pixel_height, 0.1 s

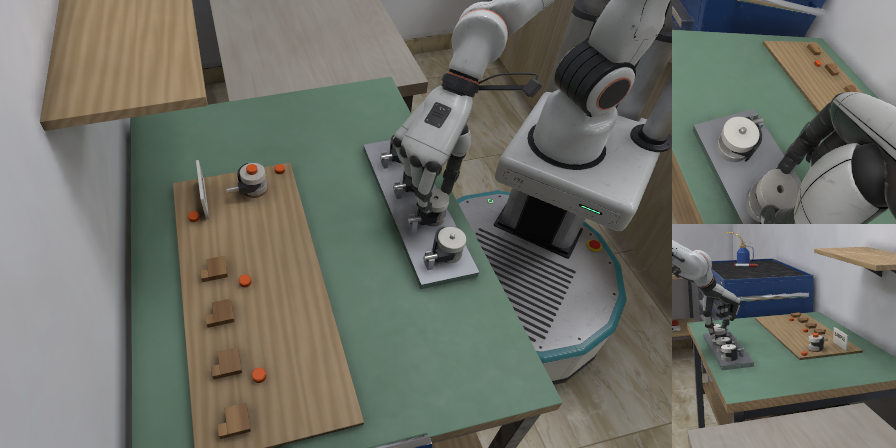R 184 749 698, 8 99 -7, -68 1 -73, 24, tips 21 36 176, 22 98 178, 9 64 89, -15 61 79, -31 59 72. Base. Camera 827, -1 77 64, 100 1 0

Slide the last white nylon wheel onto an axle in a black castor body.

R435198068500500500484t501517496i502483496m500500500r500500500l501500500
